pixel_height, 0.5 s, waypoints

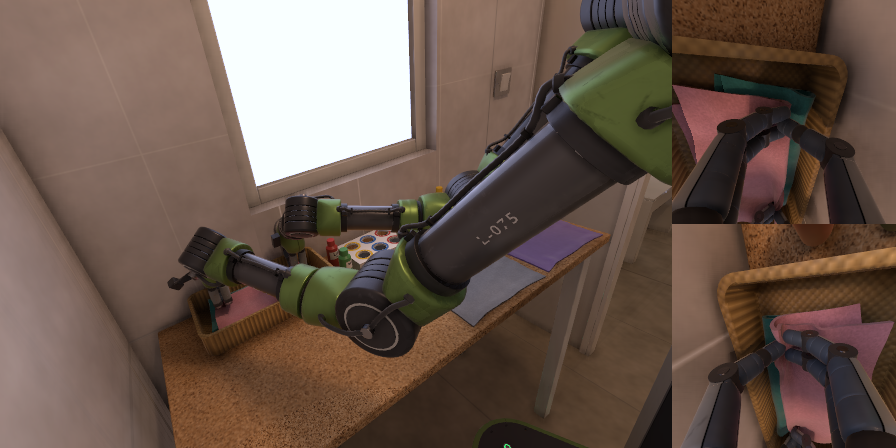R -178 470 705, -16 96 25, 51 29 -81, 0, tips 0 -7 142, 12 7 144, -12 7 145. L -341 470 604, -16 96 25, -50 -29 81, 0, tips 0 1 140, 12 -2 144, -12 -3 144. Base. Camera 517, -6 45 89, 99 13 0

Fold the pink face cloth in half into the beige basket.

R293266049500500500526t500484503i500515502m500515502 L221298048500499500520t500520505i500481502m500484502 B500500500
